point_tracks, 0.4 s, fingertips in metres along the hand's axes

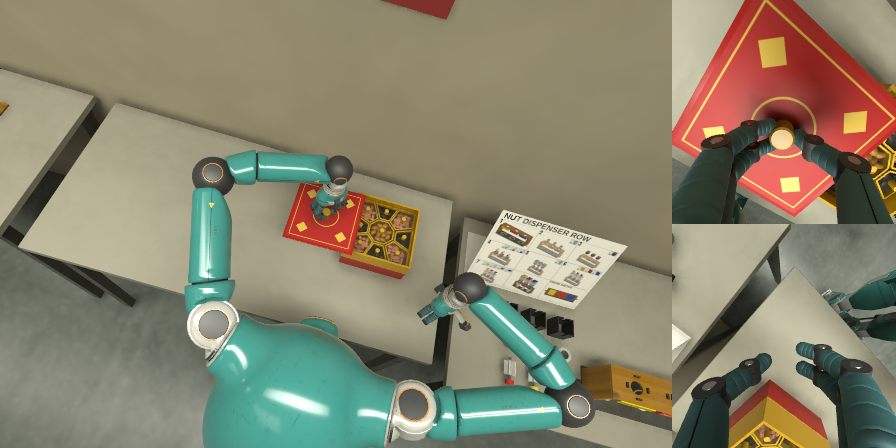R 271 247 1103, -15 43 89, -83 43 -35, 26, tips 0 -22 146, 12 21 147, -12 21 147. L -26 -36 1182, -14 42 90, 92 -27 27, 15, tips 0 17 145, 12 -16 147, -12 -15 146. Base. Camera 1208, 14 -42 -89
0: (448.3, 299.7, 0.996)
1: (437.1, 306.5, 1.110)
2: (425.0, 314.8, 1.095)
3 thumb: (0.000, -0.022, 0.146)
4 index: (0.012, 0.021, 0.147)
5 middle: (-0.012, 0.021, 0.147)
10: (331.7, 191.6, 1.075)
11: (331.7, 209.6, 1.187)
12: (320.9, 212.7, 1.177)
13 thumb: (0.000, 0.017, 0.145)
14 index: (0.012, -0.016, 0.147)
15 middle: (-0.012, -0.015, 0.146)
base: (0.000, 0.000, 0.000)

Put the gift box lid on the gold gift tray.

0: (448.4, 299.8, 0.995)
1: (437.2, 306.5, 1.110)
2: (425.0, 314.9, 1.094)
10: (361.2, 197.2, 1.080)
11: (356.3, 215.2, 1.190)
12: (350.3, 217.0, 1.185)
13 thumb: (0.000, -0.011, 0.130)
14 index: (0.012, 0.009, 0.136)
15 middle: (-0.012, 0.006, 0.136)
